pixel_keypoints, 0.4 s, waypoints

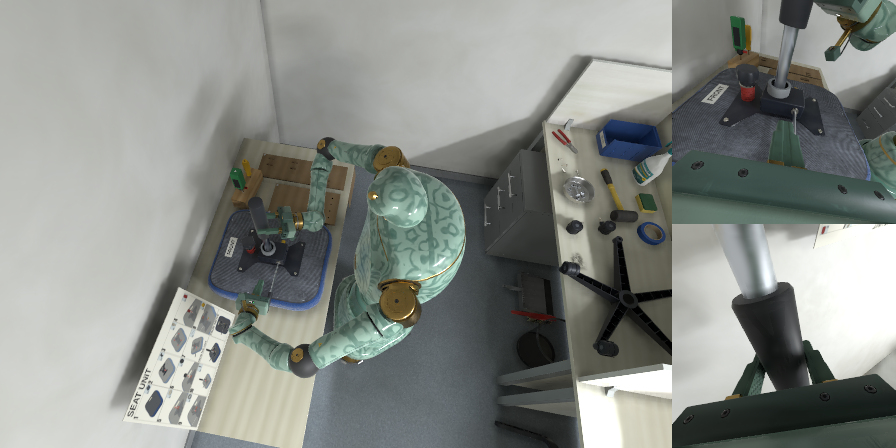R -273 1 1320, -92 8 -39, 26 86 -44, 48. L -284 225 1395, 14 -63 76, 98 17 -4, 0. Base. Camera 1517, 4 -47 -88

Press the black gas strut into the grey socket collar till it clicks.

R455497507422491506425511510 L414625500 B500500500
